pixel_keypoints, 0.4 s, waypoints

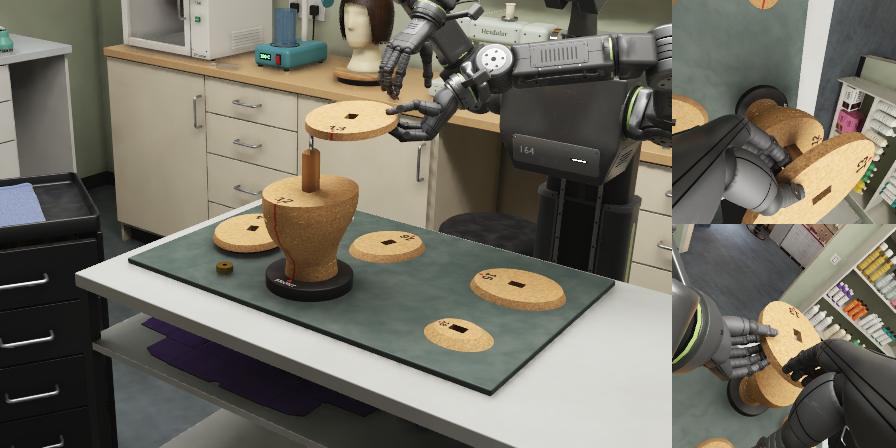R 135 -247 1678, -2 93 36, -72 24 -66, 77, tips 13 -5 104, 17 84 106, 3 84 106, -11 84 102, -23 83 88. L 95 -178 1599, -99 -5 -15, 9 -96 -25, 8, tips 14 -27 105, 18 -49 106, 3 -47 106, -11 -45 102, -23 -44 92. Base. Camera 1591, 2 -93 -36

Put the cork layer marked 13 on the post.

R542247560554333561524348556t500500500i500499500m500500500r500500500l500500500 L584362475515333494513350493t500485495i499508497m500505498r500502500l500500500 B500500500
